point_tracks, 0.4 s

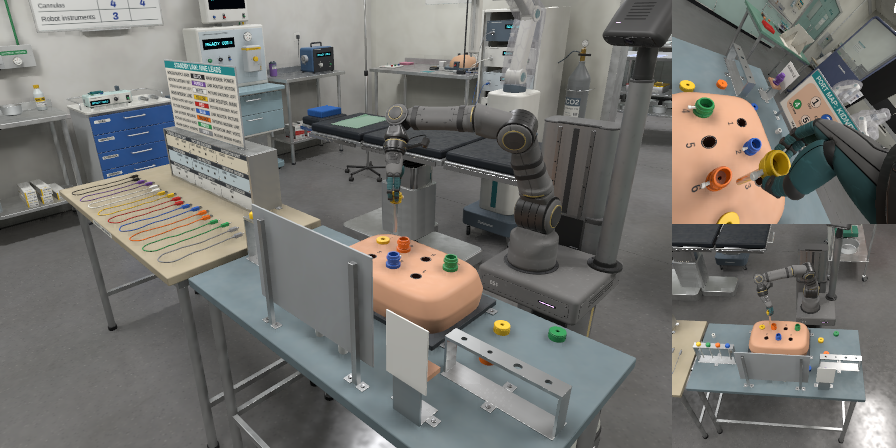R 162 -78 1339, 4 91 40, -31 40 -87, 30, tips 13 16 104, 20 59 106, 5 58 105. Base. Camera 757, -4 -91 -40
0: (394.9, 151.4, 1.290)
1: (396.2, 191.1, 1.361)
2: (392.5, 197.5, 1.317)
3: (0.013, 0.016, 0.104)
4: (0.020, 0.059, 0.106)
5: (0.005, 0.058, 0.105)
base: (0.000, 0.000, 0.000)

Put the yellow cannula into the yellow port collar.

0: (382.9, 151.1, 1.352)
1: (384.3, 190.0, 1.416)
2: (381.6, 194.2, 1.385)
3: (0.014, 0.032, 0.100)
4: (0.019, 0.051, 0.104)
5: (0.005, 0.050, 0.103)
